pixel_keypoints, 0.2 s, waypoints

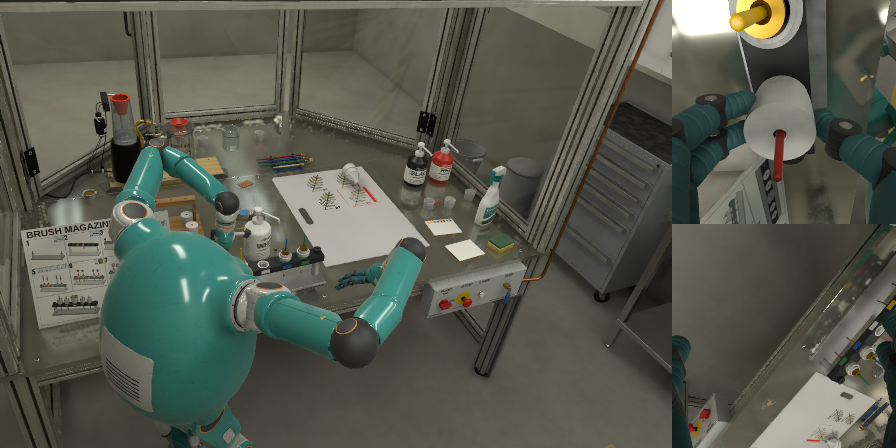R 74 195 1442, -41 55 73, -81 -59 -1, 126, tips 0 -75 146, 12 74 147, -12 74 147. L -365 125 1784, -18 80 57, 27 60 -75, 36, tips 0 26 144, 12 -26 146, -12 -27 146. Base. Camera 1334, 11 -81 -58

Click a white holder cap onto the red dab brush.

R549578500t500500500i500500500m500500500 L388512499387562502385550496t500471488i500525491m500526491 B500500500
